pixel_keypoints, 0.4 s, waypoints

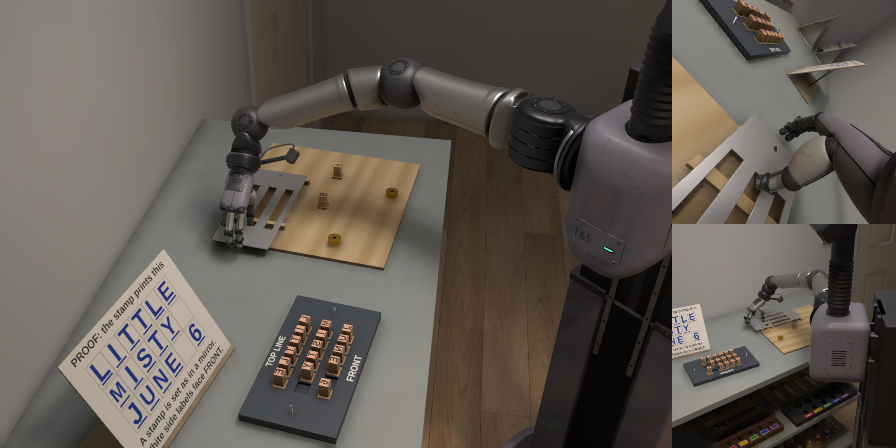R -175 14 1471, -1 82 57, -26 55 -79, 62, tips 13 2 104, 20 77 106, 5 77 105, -8 34 55. Base. Camera 935, 0 -80 -61

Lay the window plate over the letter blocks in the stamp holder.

R404435505415497504401532508t500501500i500500500m500500500r500500500
